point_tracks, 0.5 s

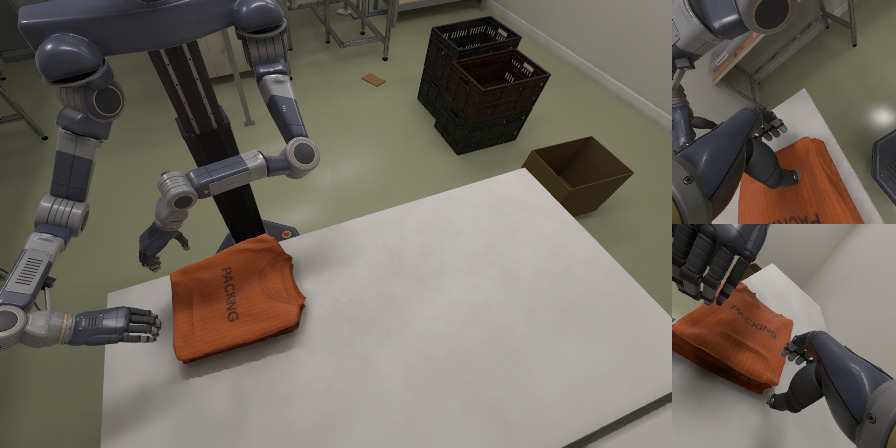R -460 246 771, 21 52 83, 94 -35 -2, 63, tips 15 8 124, 21 86 125, 4 86 125, -12 86 122, -28 89 109. L -443 77 883, 7 56 82, 91 -38 18, 63, tips 15 -8 124, 21 -86 125, 4 -86 125, -13 -87 122, -28 -88 109. Base. Camera 1748, -1 -58 -81
0: (97.2, 312.9, 0.672)
1: (122.2, 334.3, 0.772)
2: (155.0, 322.0, 0.770)
3: (0.015, 0.008, 0.124)
4: (0.021, 0.086, 0.125)
5: (0.004, 0.086, 0.125)
6: (-0.012, 0.086, 0.122)
7: (-0.028, 0.089, 0.109)
10: (145.5, 226.9, 0.784)
11: (185.2, 245.5, 0.890)
12: (154.4, 257.8, 0.875)
13: (0.015, -0.008, 0.124)
14: (0.021, -0.086, 0.125)
15: (0.004, -0.086, 0.125)
16: (-0.013, -0.087, 0.122)
17: (-0.028, -0.088, 0.109)
base: (0.000, 0.000, 0.000)

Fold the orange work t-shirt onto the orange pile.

0: (89.2, 299.9, 0.661)
1: (111.6, 323.7, 0.761)
2: (149.0, 311.5, 0.761)
3: (0.015, 0.004, 0.124)
4: (0.021, 0.089, 0.125)
5: (0.004, 0.090, 0.125)
6: (-0.012, 0.090, 0.122)
7: (-0.027, 0.089, 0.109)
10: (164.2, 208.8, 0.773)
11: (202.0, 229.3, 0.882)
12: (167.8, 243.5, 0.860)
13: (0.015, -0.004, 0.124)
14: (0.021, -0.089, 0.125)
15: (0.004, -0.089, 0.125)
16: (-0.013, -0.089, 0.122)
17: (-0.027, -0.092, 0.108)
